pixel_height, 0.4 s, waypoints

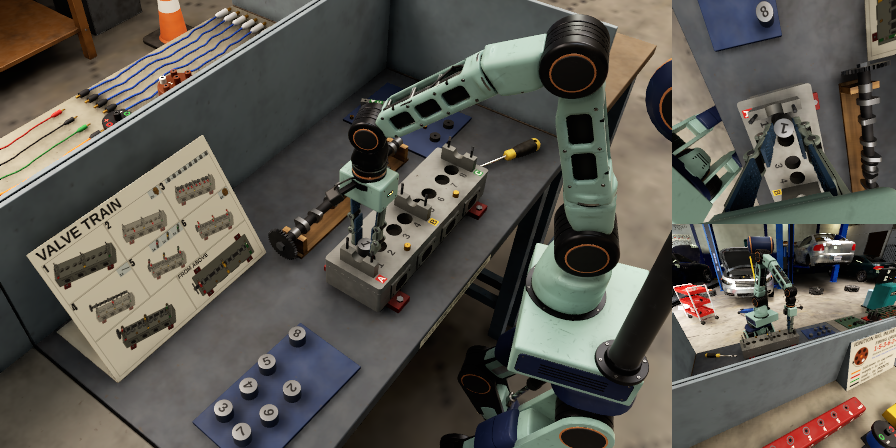R 62 1000 928, 0 100 0, -80 0 60, 32. Base. Camera 1140, 0 72 70, 100 0 0

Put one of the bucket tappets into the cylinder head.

R367241139499500499492 B500500500
